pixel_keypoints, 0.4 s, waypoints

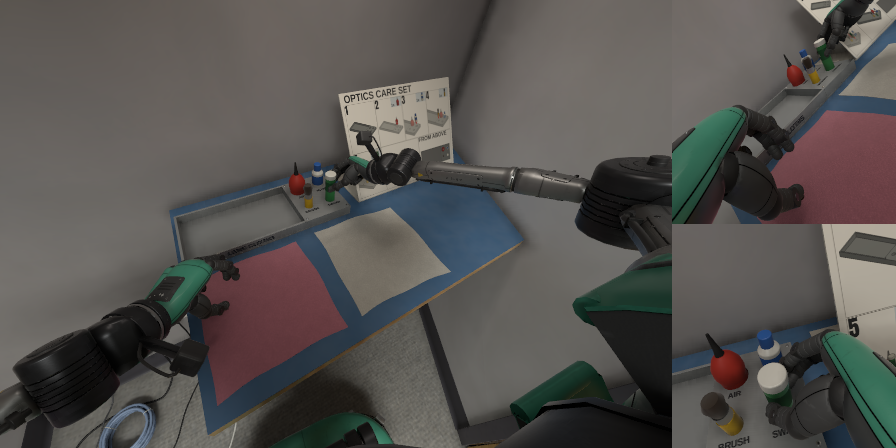R -11 -111 683, -74 47 48, -1 -72 69, 23, tips 15 28 124, 23 66 125, 6 65 125, -10 43 56, -22 42 51. L -198 120 448, 16 38 91, -5 93 -38, 36, tips 14 -22 124, 24 -72 126, 6 -72 125, -10 -40 66, -22 -39 59. Base. Head -23 40. Camera 494, 4 -70 -71

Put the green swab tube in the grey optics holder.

R529410522495452528495443512t500509498i500498500m500493498r499500500l500500500 L341579500387619502394576498t500499500i500500500r500500500l501499500 B500500500 E501500
